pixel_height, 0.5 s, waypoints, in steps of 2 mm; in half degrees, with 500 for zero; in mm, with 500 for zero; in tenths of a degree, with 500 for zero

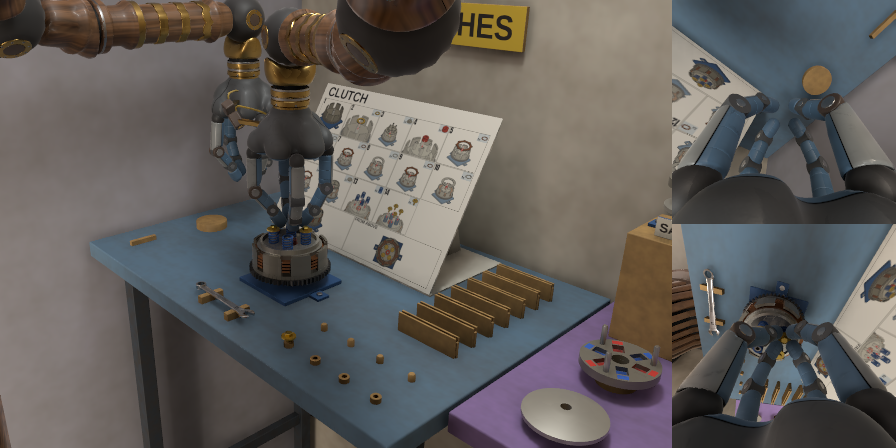R -67 381 1003, 0 100 0, 98 0 22, 15, tips 0 -17 179, 17 0 179, 0 18 179, -17 0 179. L -167 374 1233, 0 100 0, -79 0 -62, 26, tips 0 23 179, 23 0 179, 0 -23 179, -23 0 179. Base. Camera 1307, 0 36 93, 100 -1 0

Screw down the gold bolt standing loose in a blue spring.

R289218461500614499485t500502499i494499497m499494497r505498497 L246169467500500500501t500500500i500500500m500500500r500500500 B500500500
